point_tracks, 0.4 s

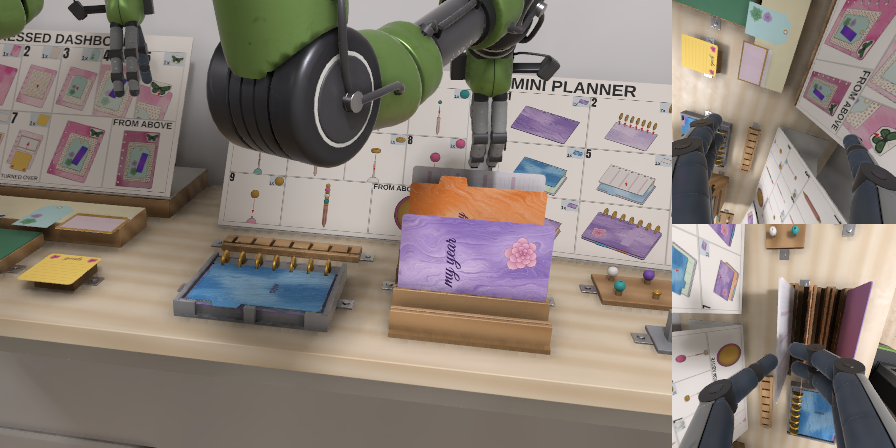R 193 -96 916, 4 86 50, -3 51 -86, 13, tips 0 -16 146, 12 14 147, -12 15 147. L -322 -232 1118, 6 94 33, -5 -32 94, 126, tips 0 75 145, 12 -74 147, -12 -74 147. Base. Camera 434, 3 -94 -35
0: (487.2, 61.8, 0.855)
1: (478.9, 145.5, 0.930)
2: (482.7, 155.8, 0.901)
3: (0.000, -0.016, 0.146)
4: (0.012, 0.014, 0.147)
5: (-0.012, 0.015, 0.147)
10: (124.3, 2.0, 1.079)
11: (145.2, 74.3, 1.187)
12: (125.3, 85.9, 1.049)
13: (0.000, 0.075, 0.145)
14: (0.012, -0.074, 0.147)
15: (-0.012, -0.074, 0.147)
base: (0.000, 0.000, 0.000)

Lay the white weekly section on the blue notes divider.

0: (515.8, 62.3, 0.857)
1: (503.5, 145.4, 0.933)
2: (504.3, 155.8, 0.905)
10: (124.4, 2.0, 1.079)
11: (145.3, 74.3, 1.187)
12: (125.4, 86.0, 1.049)
